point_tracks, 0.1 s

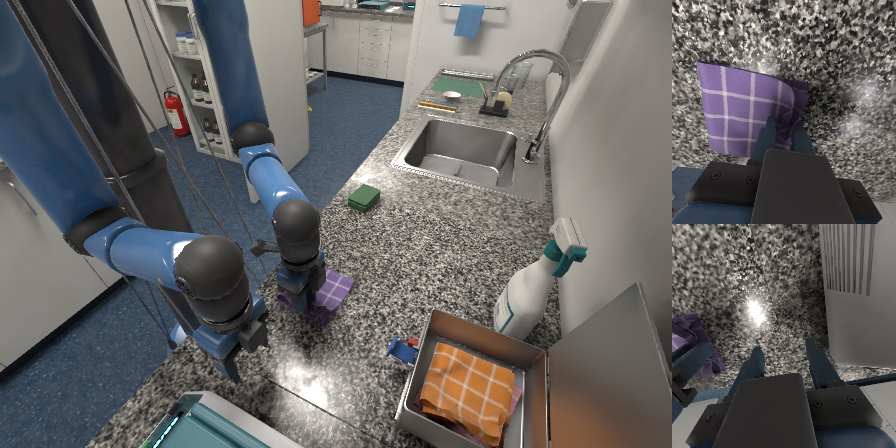R -149 217 511, -1 75 66, -49 57 -65, 59. L -66 163 657, 0 75 66, -49 58 -65, 25. Base. Camera 580, 1 -75 -66
0: (229.1, 314.3, 0.432)
1: (260.5, 335.0, 0.537)
2: (227.8, 375.9, 0.486)
10: (299.9, 262.1, 0.577)
11: (298.0, 307.5, 0.642)
12: (309.8, 291.9, 0.672)
base: (0.000, 0.000, 0.000)

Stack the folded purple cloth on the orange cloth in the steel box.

0: (229.1, 314.5, 0.432)
1: (260.5, 335.2, 0.537)
2: (227.8, 376.0, 0.486)
10: (296.4, 265.9, 0.570)
11: (294.0, 312.6, 0.633)
12: (307.6, 294.6, 0.666)
